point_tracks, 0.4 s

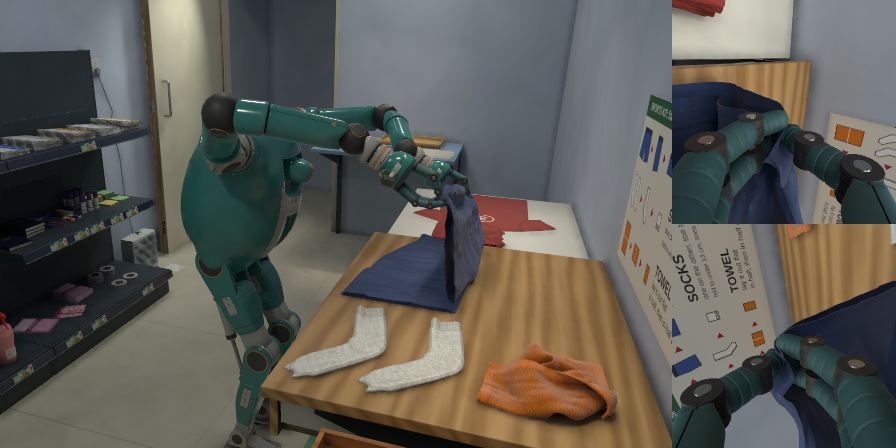R 231 -56 1221, 81 58 -6, -47 70 54, 0, tips 0 -6 145, 12 3 147, -12 6 147. L 399 -82 1654, 80 60 -4, 54 -73 -42, 0, tips 0 5 146, 12 -5 147, -12 -6 148. Base. Camera 1476, 3 -94 -33
0: (394.3, 167.2, 1.228)
1: (440.4, 194.8, 1.215)
2: (435.4, 201.2, 1.226)
3: (0.000, -0.006, 0.145)
4: (0.012, 0.003, 0.147)
5: (-0.012, 0.006, 0.147)
10: (434.4, 172.4, 1.658)
11: (468.1, 193.6, 1.649)
12: (463.9, 198.5, 1.658)
13: (0.000, 0.005, 0.146)
14: (0.012, -0.005, 0.147)
15: (-0.012, -0.006, 0.148)
base: (0.000, 0.000, 0.000)

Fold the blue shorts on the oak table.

0: (380.3, 184.1, 1.250)
1: (430.5, 200.6, 1.225)
2: (427.3, 208.1, 1.235)
3: (0.000, 0.020, 0.130)
4: (0.012, -0.019, 0.135)
5: (-0.012, -0.014, 0.136)
10: (426.3, 181.3, 1.676)
11: (463.4, 195.7, 1.657)
12: (460.4, 201.3, 1.666)
13: (0.000, -0.021, 0.129)
14: (0.012, 0.016, 0.136)
15: (-0.012, 0.017, 0.135)
